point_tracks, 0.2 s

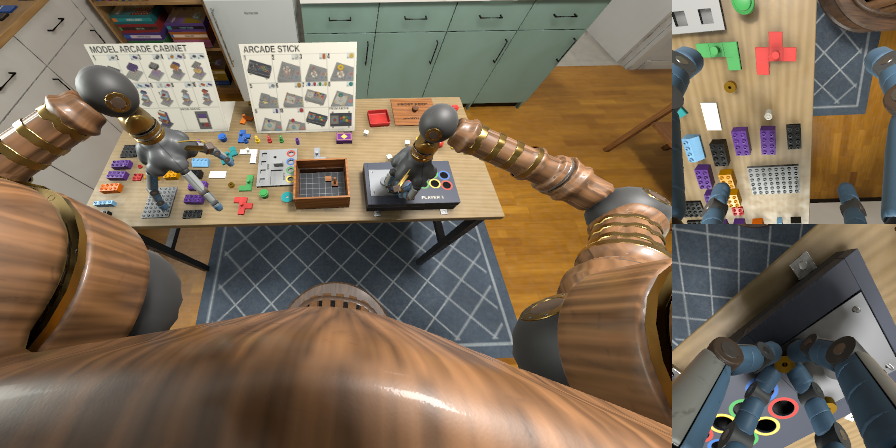R 223 -119 770, -3 39 92, -15 -91 38, 15, tips 0 -17 179, 18 0 179, 1 18 179, -17 0 179. L -410 -122 663, 0 41 91, 69 66 -30, 195, tips 0 110 179, 110 0 179, 0 -110 179, -110 0 179. Base. Camera 1523, 0 -41 -91
0: (412.1, 166.8, 0.659)
1: (401.3, 192.9, 0.763)
2: (398.6, 184.1, 0.776)
3: (0.000, -0.017, 0.179)
4: (0.018, 0.000, 0.179)
5: (0.001, 0.018, 0.179)
6: (-0.017, 0.000, 0.179)
10: (169.2, 153.5, 0.554)
11: (216.1, 204.6, 0.631)
12: (178.8, 160.8, 0.695)
13: (0.000, 0.110, 0.179)
14: (0.110, 0.000, 0.179)
15: (0.000, -0.110, 0.179)
16: (-0.110, 0.000, 0.179)
base: (0.000, 0.000, 0.000)

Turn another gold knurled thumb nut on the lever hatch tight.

0: (412.0, 166.4, 0.659)
1: (399.3, 190.4, 0.766)
2: (400.3, 185.4, 0.774)
3: (0.000, -0.006, 0.173)
4: (0.003, 0.000, 0.171)
5: (-0.001, 0.001, 0.169)
6: (-0.002, 0.000, 0.171)
10: (169.2, 153.6, 0.554)
11: (216.1, 204.6, 0.631)
12: (178.9, 160.9, 0.695)
